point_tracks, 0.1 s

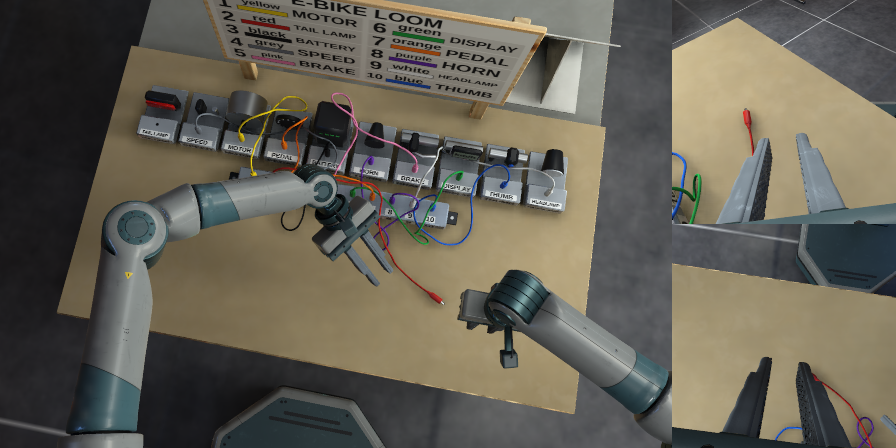R 273 188 1261, -1 29 96, -98 -18 5, 28. L 90 102 1391, 51 67 54, -72 68 -16, 28. Base. Camera 2308, -1 -22 -98
0: (495.5, 312.8, 1.147)
1: (493.1, 325.8, 1.260)
2: (467.9, 321.0, 1.263)
10: (350.0, 233.9, 1.326)
11: (370.5, 280.2, 1.387)
12: (386.9, 264.3, 1.395)
base: (0.000, 0.000, 0.000)

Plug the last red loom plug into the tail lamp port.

0: (535.1, 330.5, 1.141)
1: (529.0, 347.6, 1.251)
2: (503.6, 342.7, 1.254)
10: (377.0, 241.1, 1.360)
11: (402.9, 284.3, 1.415)
12: (416.7, 266.9, 1.423)
